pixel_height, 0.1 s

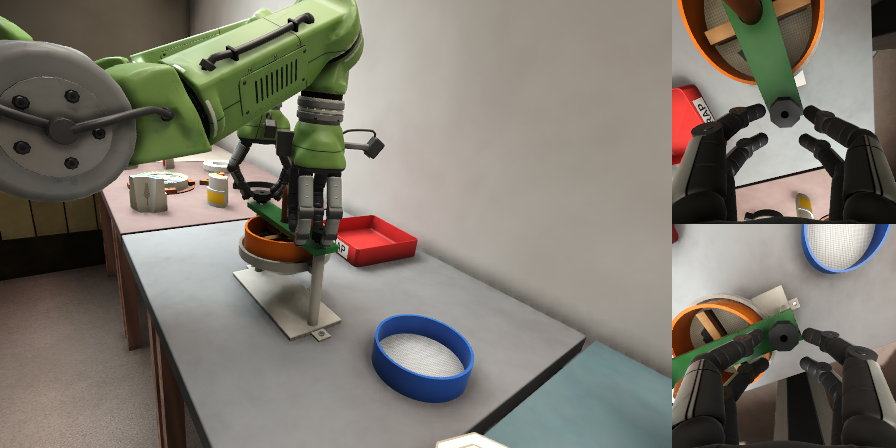R -18 187 477, 0 100 0, 25 0 -97, 40, tips 18 -28 147, 18 28 146, -18 26 146, -18 -26 146. L -121 187 655, 0 100 0, -96 0 -28, 40, tips 18 28 147, 18 -28 147, -18 -26 146, -18 26 146. Base. Camera 355, 4 34 94, 99 -11 0

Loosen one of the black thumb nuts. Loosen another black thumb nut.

R309227168500553500499t500500499i500500500m500501500r500499500 L265189168500555500499t500500500i500499500m500499500r500501500 B500500500
